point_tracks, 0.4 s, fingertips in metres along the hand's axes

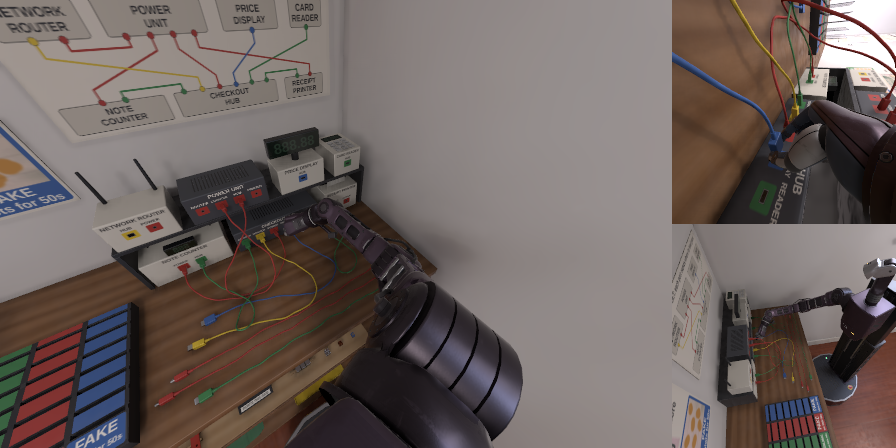R -159 21 791, -38 7 92, -84 38 -37, 9, tips 14 24 104, 13 53 106, 6 38 53, -9 36 47, -18 35 43. Base. Head -52 45. Camera 622, 0 -71 -71
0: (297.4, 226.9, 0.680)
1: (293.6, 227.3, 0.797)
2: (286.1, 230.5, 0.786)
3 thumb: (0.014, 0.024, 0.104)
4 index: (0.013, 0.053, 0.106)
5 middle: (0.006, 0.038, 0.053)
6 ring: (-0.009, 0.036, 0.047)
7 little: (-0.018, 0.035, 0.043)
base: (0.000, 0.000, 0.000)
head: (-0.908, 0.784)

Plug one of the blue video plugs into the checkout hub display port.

0: (297.2, 226.6, 0.682)
1: (292.4, 227.7, 0.796)
2: (287.2, 229.9, 0.789)
3 thumb: (0.015, 0.036, 0.101)
4 index: (0.015, 0.042, 0.103)
6 ring: (-0.009, 0.036, 0.046)
head: (-0.906, 0.784)
